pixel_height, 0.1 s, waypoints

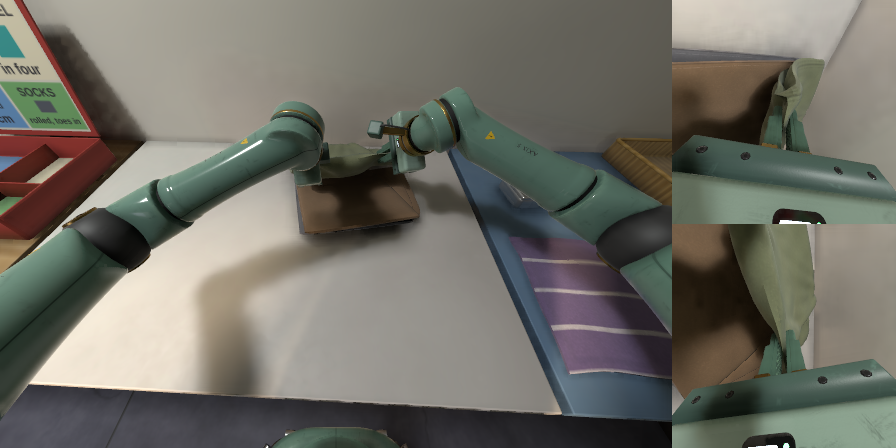R 112 328 487, -28 72 63, -15 -69 71, 8. L -57 330 453, 0 72 69, -13 -68 72, 7. Base. Head 0 50. Camera 448, 0 77 64, 100 0 0

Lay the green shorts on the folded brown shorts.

R384166103500503497497 L311175102499500500497 B500500500 E500498
